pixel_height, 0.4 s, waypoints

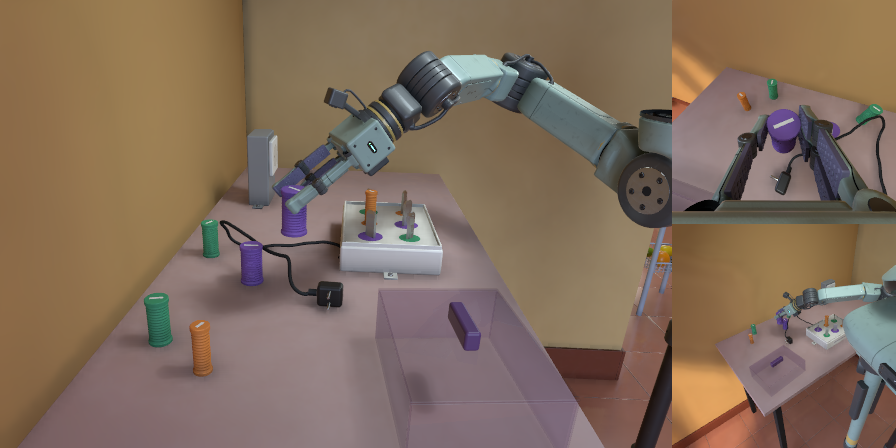R -51 213 675, -75 61 -25, -31 0 95, 36. Base. Camera 395, 1 35 94, 100 -3 0

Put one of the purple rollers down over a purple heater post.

R352165196500509500495 B500500500
